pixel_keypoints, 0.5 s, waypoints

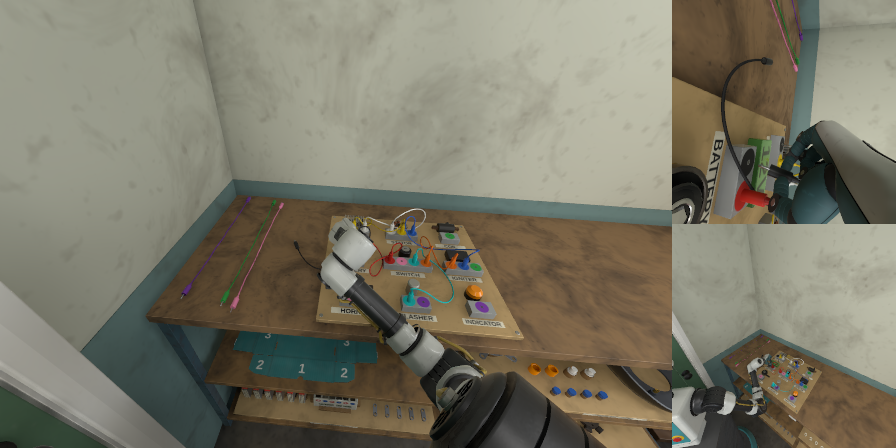R 50 59 765, 47 23 85, -71 -47 52, 1, tips 19 34 106, 19 57 108, 6 45 63, -10 43 55, -22 42 51. Base. Head -41 34. Camera 561, 4 -80 -60

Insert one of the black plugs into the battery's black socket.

R496523515517534516514531509t500506497i501494497m500500501r500500500l501499501 B500500500
